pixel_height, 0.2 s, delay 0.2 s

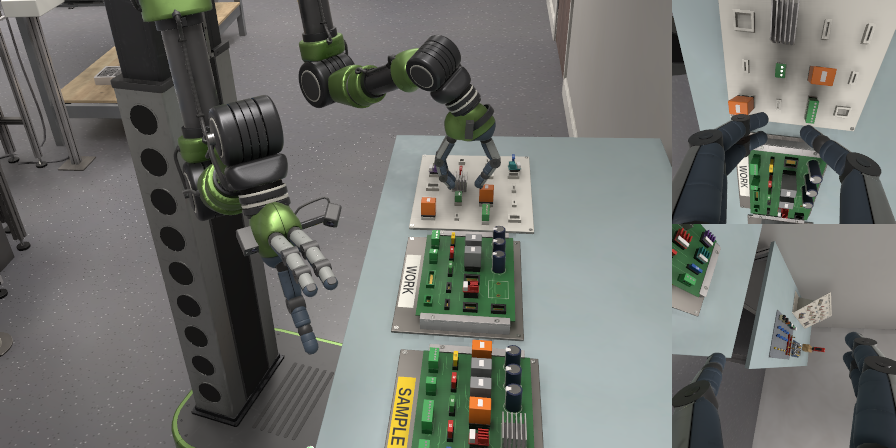R -68 530 635, 36 41 -84, 16 -91 -38, 126, tips 0 -75 146, 12 74 147, -12 74 147. L 190 698 1201, -6 100 -4, 98 5 -18, 35, tips 0 27 145, 12 -25 146, -12 -25 146. Base. Camera 787, -4 54 84, 100 8 0

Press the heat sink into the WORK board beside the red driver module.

R312312257i500500500m500500500 L460164064498500500501t500499500i500500500m500500500 B500500500
